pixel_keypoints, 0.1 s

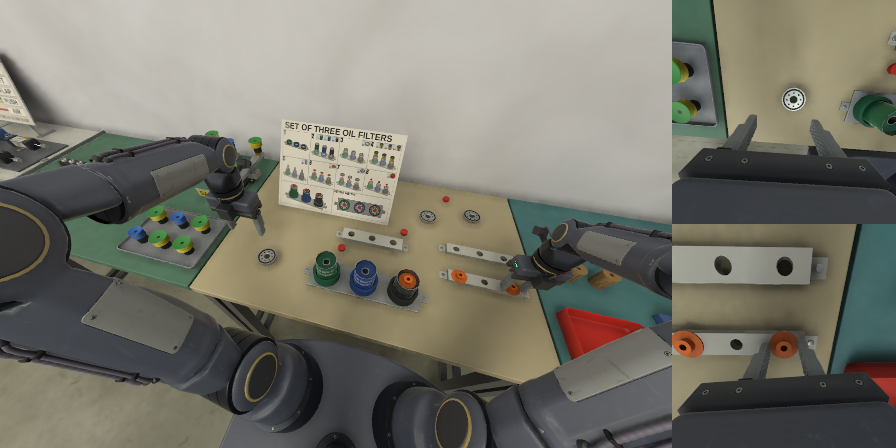R 498 174 626, 0 64 77, 99 12 -10, 41. L -241 9 604, 0 64 77, 97 19 -16, 77. Base. Camera 621, 0 -64 -77

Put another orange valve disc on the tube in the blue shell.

R706559500669590498683593502 L394454500 B500500500
